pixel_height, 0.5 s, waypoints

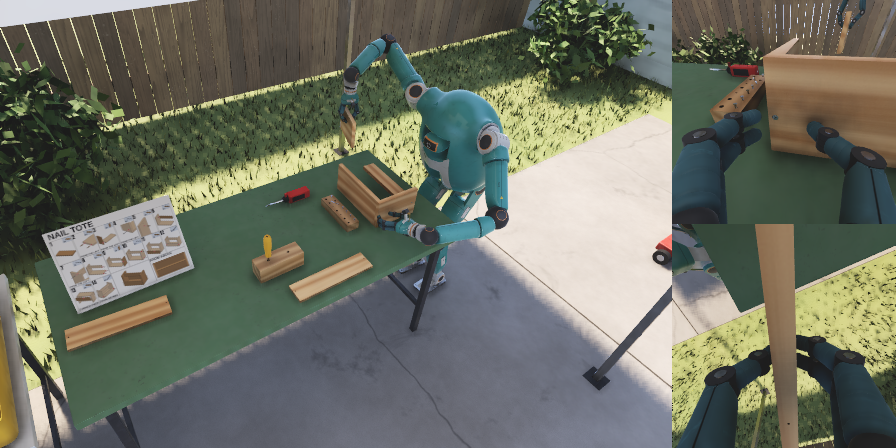R 123 1176 2043, 1 100 0, -97 1 -24, 11, tips 0 -13 145, 12 15 146, -12 15 146. L 278 1285 1432, -64 25 73, 76 4 65, 50, tips 0 34 146, 12 -33 146, -12 -33 146. Base. Camera 1359, 3 68 73, 100 -5 0

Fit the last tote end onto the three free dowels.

R348128172498432500489t500534480i500468480m500469483 L385216074500500500501t500500500i500499500m500500500 B500500500
